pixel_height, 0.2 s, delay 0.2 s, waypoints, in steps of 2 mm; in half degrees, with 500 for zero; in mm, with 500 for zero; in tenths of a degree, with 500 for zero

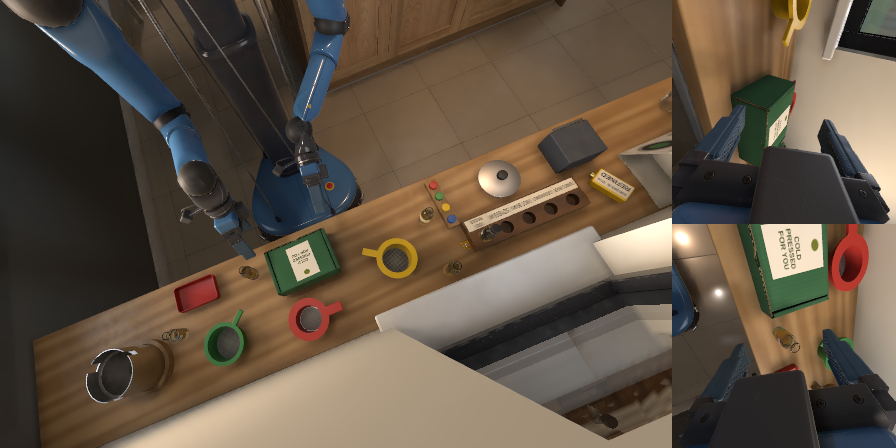R -316 770 193, 16 91 -39, 34 -42 -84, 94. L -127 821 293, 23 38 -90, 9 -93 -37, 94. Base. Camera 1741, -10 95 28, 99 10 0

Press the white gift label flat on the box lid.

done
